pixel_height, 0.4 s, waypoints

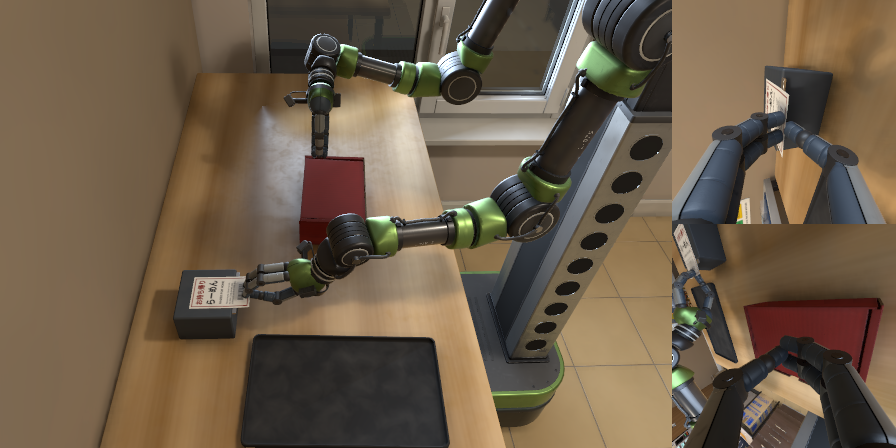R -13 776 990, 0 82 -58, 1 58 82, 0, tips 0 -4 144, 12 4 146, -12 4 146. L -138 849 636, -94 34 -5, 34 94 1, 0, tips 0 8 145, 12 -7 146, -12 -7 147. Base. Camera 928, 2 72 70, 100 -3 0

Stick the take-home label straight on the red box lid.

R319150152t500501500i500500500m500500500 L250286091500500500500t500493497i500504498m500507497 B500500500
